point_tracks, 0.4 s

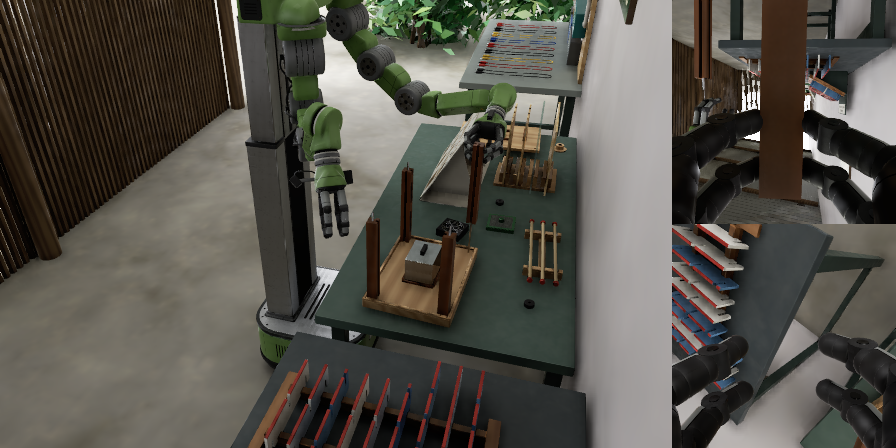R -1 15 1344, 12 99 -4, -11 5 99, 46, tips 18 -31 147, 18 31 147, -18 31 147, -18 -31 147. L 399 -196 1634, -40 72 -56, 90 20 -39, 21, tips 19 17 146, 18 -20 146, -18 -19 146, -18 17 146. Base. Camera 1085, -4 -84 -54
0: (328.4, 177.7, 1.348)
1: (336.2, 229.0, 1.311)
2: (333.1, 230.3, 1.376)
3: (0.018, -0.031, 0.147)
4: (0.018, 0.031, 0.147)
5: (-0.018, 0.031, 0.147)
6: (-0.018, -0.031, 0.147)
10: (489.7, 125.0, 1.701)
11: (485.9, 153.5, 1.626)
12: (471.3, 151.2, 1.642)
13: (0.019, 0.017, 0.146)
14: (0.018, -0.020, 0.146)
15: (-0.018, -0.019, 0.146)
16: (-0.018, 0.017, 0.146)
base: (0.000, 0.000, 0.000)

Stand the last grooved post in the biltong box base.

0: (328.5, 177.7, 1.348)
1: (336.2, 229.1, 1.311)
2: (333.1, 230.3, 1.376)
10: (486.9, 150.0, 1.744)
11: (480.7, 178.4, 1.672)
12: (471.5, 176.8, 1.682)
13: (0.019, -0.014, 0.131)
14: (0.018, 0.027, 0.112)
15: (-0.018, 0.022, 0.123)
16: (-0.018, -0.026, 0.117)
